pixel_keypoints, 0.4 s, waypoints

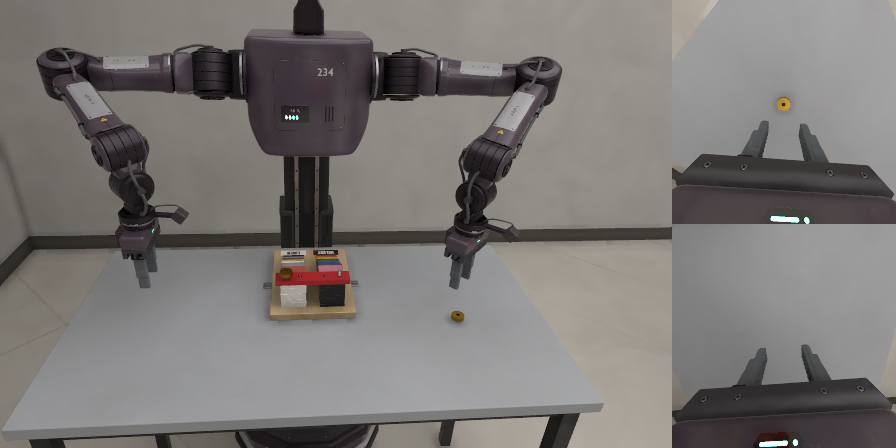R -400 108 1014, -3 88 47, 8 47 -88, 49. L 280 122 1069, -3 88 47, -65 34 -68, 43. Base. Camera 1553, 3 -88 -47

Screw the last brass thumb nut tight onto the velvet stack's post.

R304500500317560500309588500 L631543521618619519628599521 B500500500
